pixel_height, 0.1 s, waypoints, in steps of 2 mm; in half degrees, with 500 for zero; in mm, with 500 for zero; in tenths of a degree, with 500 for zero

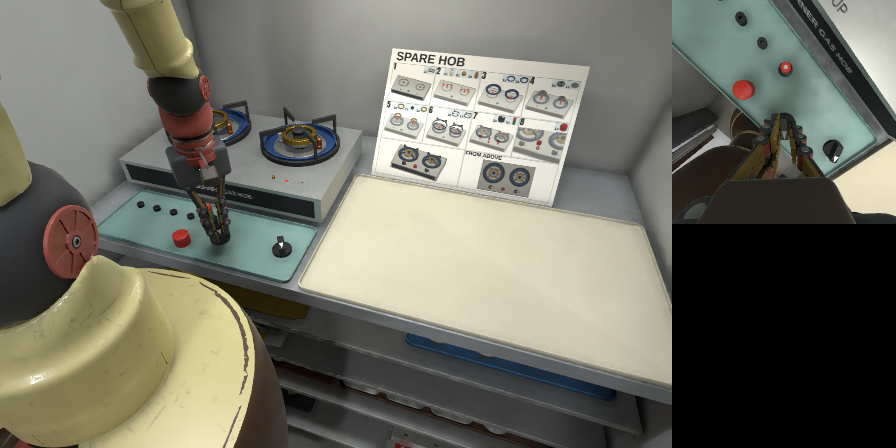R -237 510 580, 0 100 0, 86 0 51, 12. Base. Camera 1381, -1 66 75, 100 1 0

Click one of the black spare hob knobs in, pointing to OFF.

R196189459499479500488 B500500500
